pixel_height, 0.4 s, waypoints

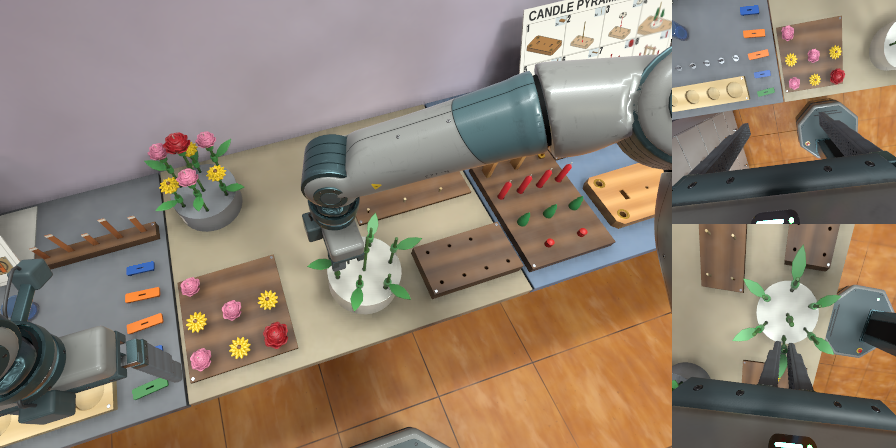R -14 644 284, 0 100 0, 31 0 -95, 13. L -295 548 61, 0 100 0, 96 0 29, 128. Base. Camera 793, -2 88 48, 100 2 0

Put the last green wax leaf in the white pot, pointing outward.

R336261136500500500496 L120387244 B500500500
